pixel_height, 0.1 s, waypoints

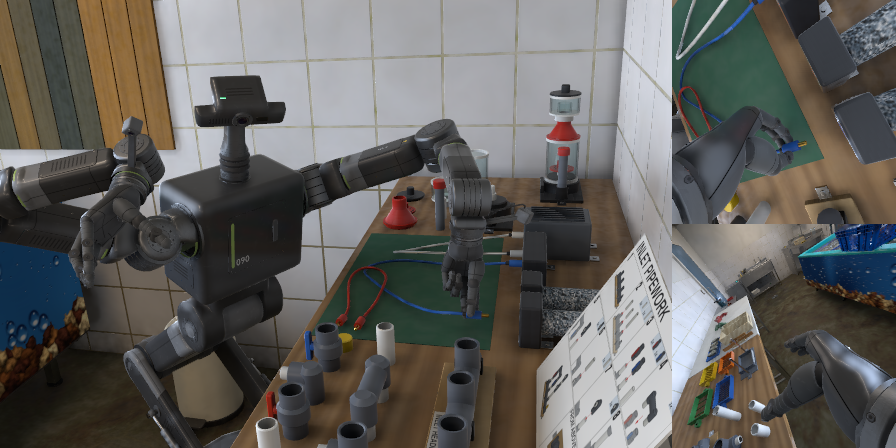R -331 364 899, 53 49 -69, -81 7 -58, 96, tips 15 -12 123, 21 106 124, 4 106 125, -13 107 122, -28 104 102. L 215 620 1138, -11 83 -54, -5 -55 -83, 9, tips 14 -36 124, 24 -59 125, 7 -60 125, -10 -43 56, -22 -42 51. Base. Camera 669, -2 35 94, 100 7 0

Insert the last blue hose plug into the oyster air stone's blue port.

R126254305500500500500 L491313046500497501491t504476490i498511495m499512494r500501502l501500501 B500500500
